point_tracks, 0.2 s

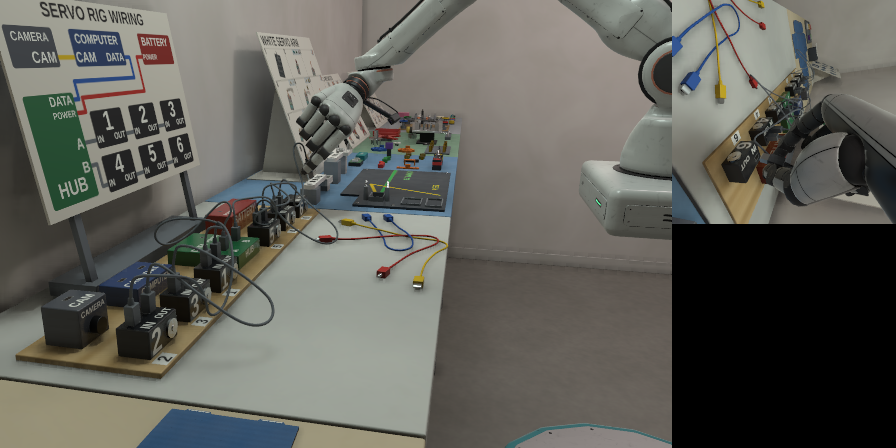R -65 -135 1282, -66 73 15, 0 20 -98, 0, tips 34 59 174, 31 89 178, 8 53 98, -14 52 85, -30 52 79. Base. Camera 344, 1 -96 -28
0: (341.7, 119.7, 1.264)
1: (305.5, 161.0, 1.292)
2: (305.0, 161.8, 1.272)
3: (0.034, 0.059, 0.174)
4: (0.031, 0.089, 0.178)
5: (0.008, 0.053, 0.098)
6: (-0.014, 0.052, 0.085)
7: (-0.030, 0.052, 0.079)
base: (0.000, 0.000, 0.000)

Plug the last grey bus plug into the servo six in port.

0: (333.8, 121.8, 1.231)
1: (296.5, 161.9, 1.270)
2: (294.8, 163.1, 1.250)
3: (0.034, 0.073, 0.169)
4: (0.030, 0.073, 0.173)
6: (-0.014, 0.051, 0.086)
7: (-0.029, 0.052, 0.079)
